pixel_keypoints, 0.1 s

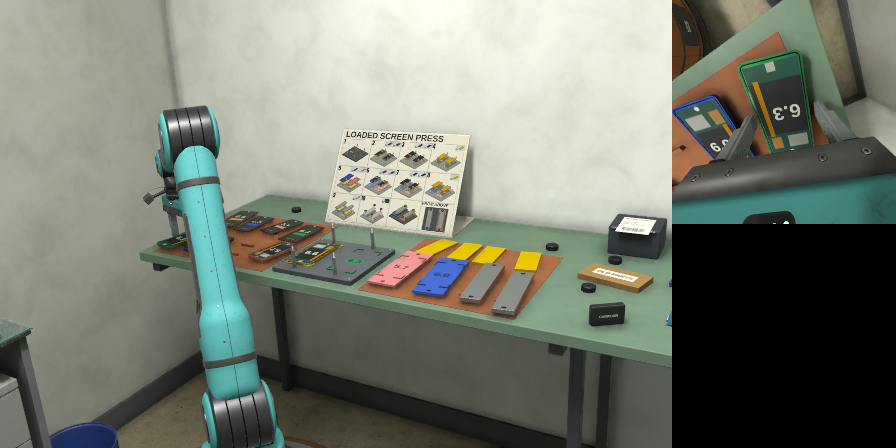R -453 34 2074, 7 95 32, -68 -19 71, 81. Base. Camera 683, -7 -95 -32

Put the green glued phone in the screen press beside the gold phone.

R342458500356520503340512497 B500500500
